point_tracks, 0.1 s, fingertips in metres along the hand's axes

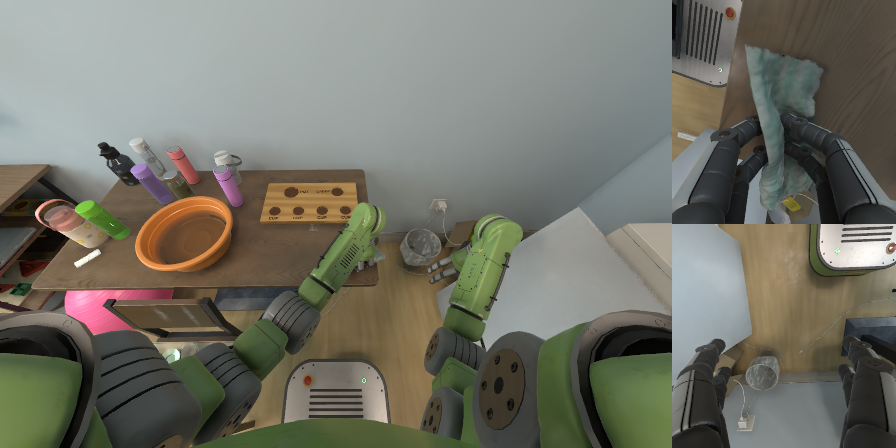R 391 172 744, 0 60 80, -100 0 1, 126, tips 18 -74 147, 18 74 147, -18 74 147, -18 -74 147. L 85 135 798, 0 59 81, -33 -76 56, 0, tips 19 2 146, 18 -12 146, -18 -8 147, -18 6 147. Base. Head 0 53. Camera 1486, 0 -60 -80
0: (470.2, 257.7, 0.648)
1: (474.9, 274.9, 0.744)
2: (430.8, 274.6, 0.745)
3 thumb: (0.018, -0.074, 0.147)
4 index: (0.018, 0.074, 0.147)
5 middle: (-0.018, 0.074, 0.147)
6 ring: (-0.018, -0.074, 0.147)
10: (362.2, 243.5, 0.701)
11: (357.9, 258.4, 0.804)
12: (360.1, 263.2, 0.793)
13 thumb: (0.019, 0.002, 0.146)
14 index: (0.018, -0.012, 0.146)
15 middle: (-0.018, -0.008, 0.147)
16 ring: (-0.018, 0.006, 0.147)
base: (0.000, 0.000, 0.000)
head: (0.000, 0.929)

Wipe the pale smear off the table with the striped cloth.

0: (470.2, 257.6, 0.648)
1: (474.9, 274.9, 0.744)
2: (430.8, 274.6, 0.745)
10: (362.1, 244.1, 0.703)
11: (357.8, 259.2, 0.805)
12: (359.9, 264.0, 0.794)
13 thumb: (0.018, -0.023, 0.129)
14 index: (0.018, 0.024, 0.124)
15 middle: (-0.018, 0.030, 0.121)
16 ring: (-0.018, -0.030, 0.121)
